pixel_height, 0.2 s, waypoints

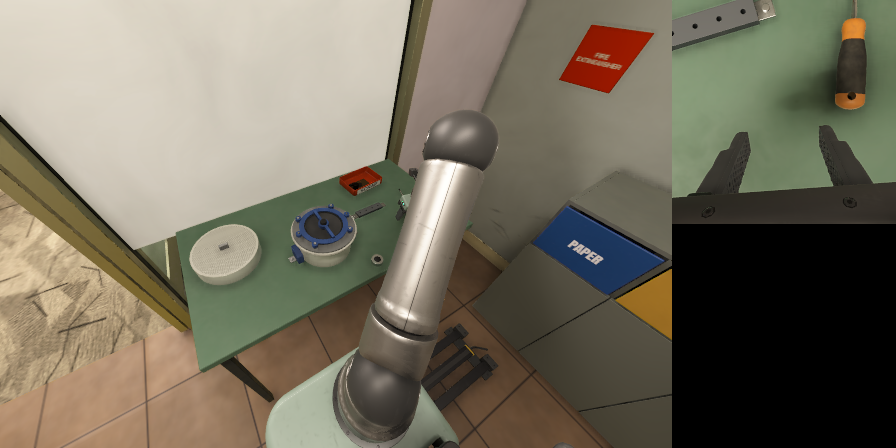R 262 642 649, -10 95 30, 95 0 32, 60. Base. Camera 724, 0 73 68, 100 0 0

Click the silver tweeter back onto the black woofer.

R398223079489493497500 B500500500
